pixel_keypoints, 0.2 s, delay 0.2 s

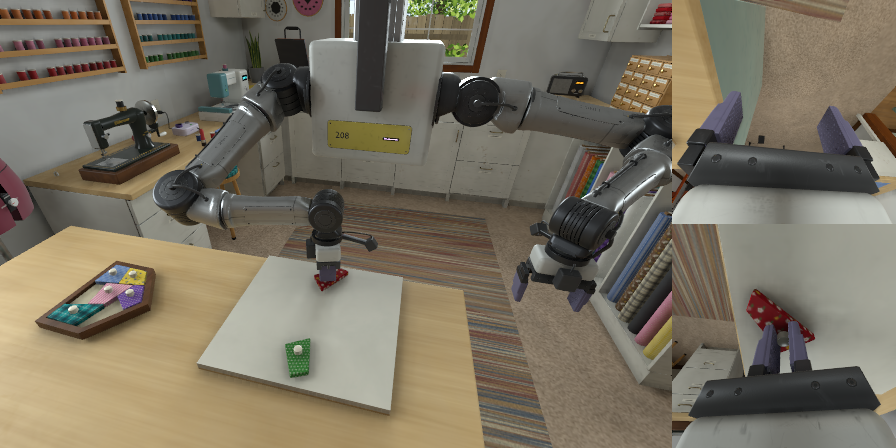R -21 118 773, -1 85 53, 8 53 -84, 14. L 420 144 639, -1 84 54, 97 14 -20, 94. Base. Camera 1398, 1 -84 -54

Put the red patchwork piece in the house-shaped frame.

R485492472486551470486562477 L731534500 B500500500
